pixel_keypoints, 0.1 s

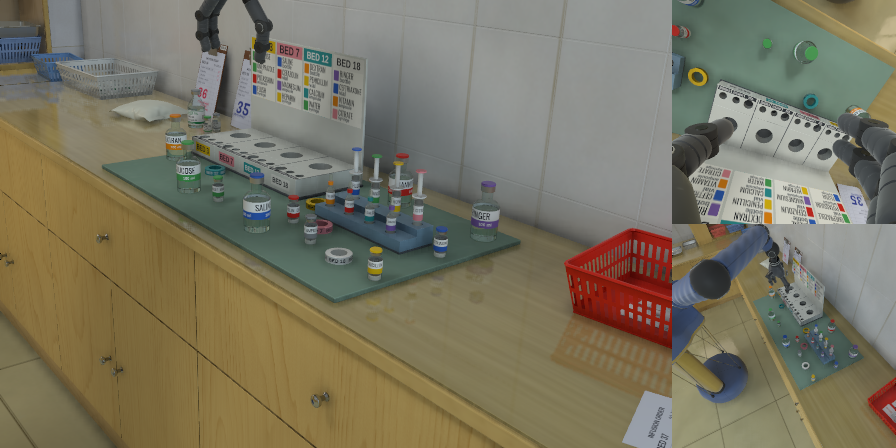R -210 -369 1632, -6 87 48, -84 -30 44, 106, tips 0 -64 177, 15 65 178, -15 65 178. Base. Camera 544, 4 -94 -34

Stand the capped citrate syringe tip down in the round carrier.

R414158491435254484395240489t500502500i500489500m500489500 B500500500
